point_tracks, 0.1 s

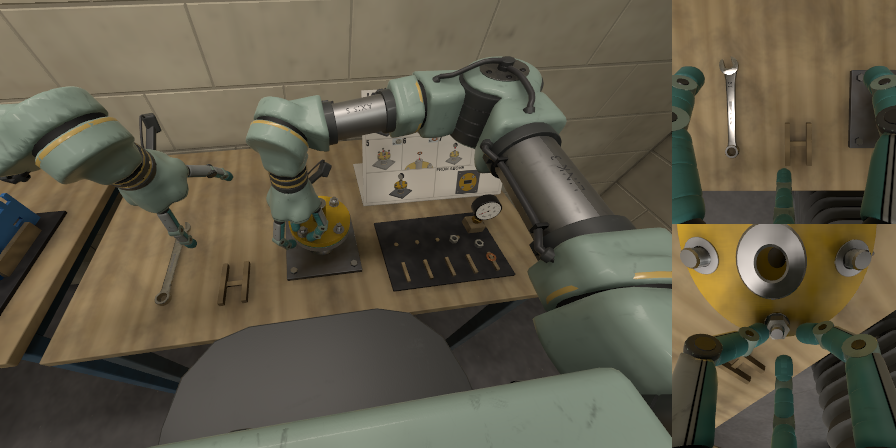R -76 22 541, -1 61 79, 40 73 -56, 29, tips 0 -24 147, 20 10 146, -19 11 146. L -277 -46 493, -7 17 98, 80 -58 16, 142, tips 0 82 147, 71 -41 147, -71 -41 147. Base. Head -8 52. Camera 1390, 0 -62 -79
0: (291.2, 193.1, 0.446)
1: (294.8, 225.2, 0.555)
2: (302.3, 243.0, 0.527)
3: (0.000, -0.024, 0.147)
4: (0.020, 0.010, 0.146)
5: (-0.019, 0.011, 0.146)
10: (147.7, 176.7, 0.375)
11: (225.5, 175.1, 0.506)
12: (148.9, 223.5, 0.480)
13: (0.000, 0.082, 0.147)
14: (0.071, -0.041, 0.147)
15: (-0.071, -0.041, 0.147)
base: (0.000, 0.000, 0.000)
head: (-0.142, 0.900)

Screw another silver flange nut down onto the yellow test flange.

0: (306.0, 188.4, 0.455)
1: (307.2, 221.5, 0.563)
2: (314.8, 238.2, 0.536)
3: (0.000, -0.022, 0.147)
4: (0.019, 0.012, 0.147)
5: (-0.019, 0.010, 0.146)
10: (147.8, 176.4, 0.377)
11: (225.2, 175.1, 0.507)
12: (149.1, 223.2, 0.482)
15: (-0.070, -0.041, 0.146)
base: (0.000, 0.000, 0.001)
